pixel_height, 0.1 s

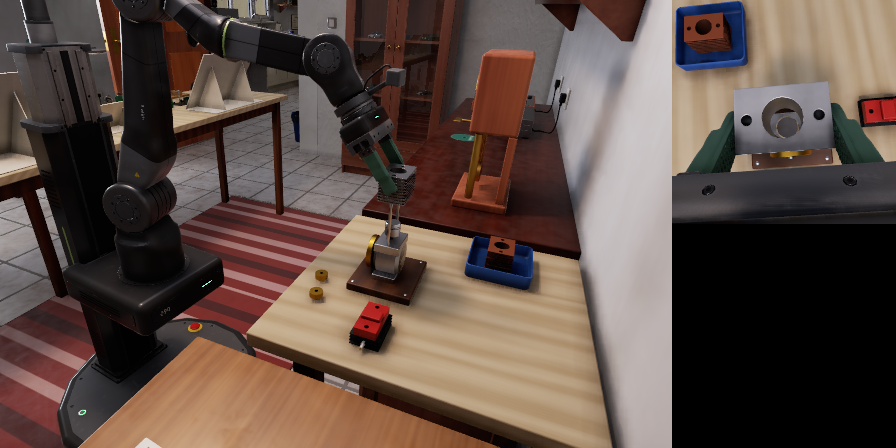R 109 244 668, 53 82 -23, -40 1 -92, 70. Base. Camera 448, 1 45 89, 100 -2 0

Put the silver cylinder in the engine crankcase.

R394180200500500500490
